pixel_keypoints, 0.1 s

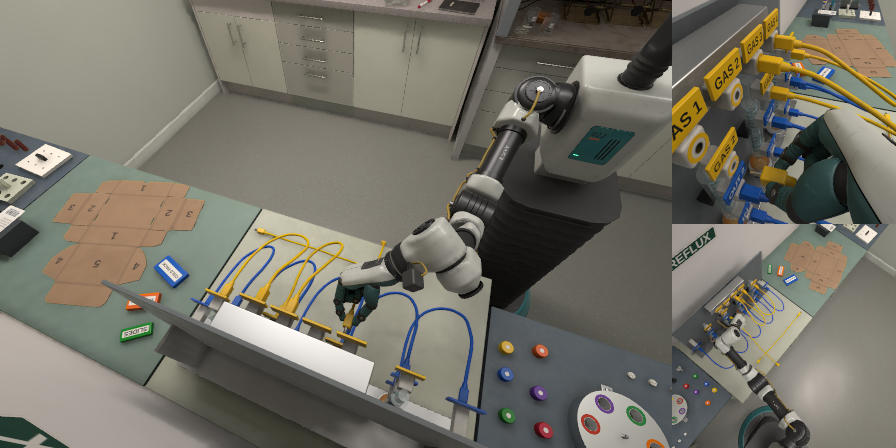R 27 181 588, -19 90 38, -92 -30 25, 2, tips 16 35 124, 17 60 125, 7 45 62, -10 43 55, -22 42 51. Base. Camera 1679, -4 -57 -82

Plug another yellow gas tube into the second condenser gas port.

R526565491515645492508640490t503526488i503474487m500500500r500500500l501500500 B500500500
